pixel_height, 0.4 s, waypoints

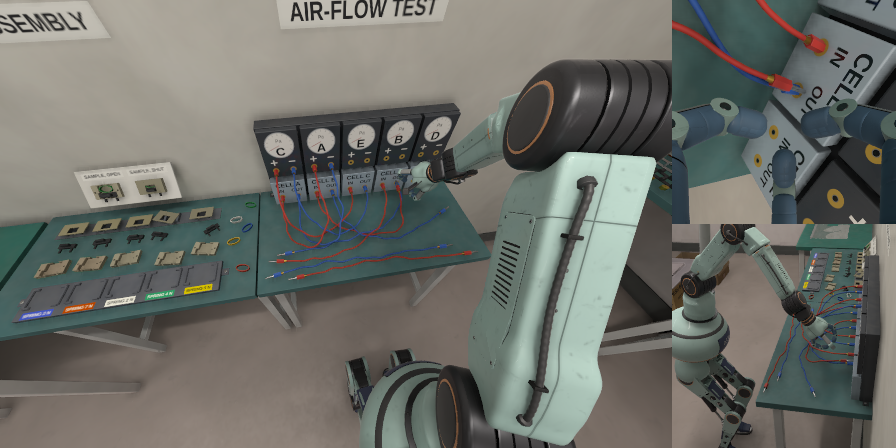R 264 568 595, -18 81 56, -8 -58 81, 27, tips 0 -22 133, 19 11 133, -19 11 133. Base. Head -10 54. Camera 693, 0 81 59, 100 0 0

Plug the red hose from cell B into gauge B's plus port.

R404179129505539533501i501500500m500500500 B500500500 E499499
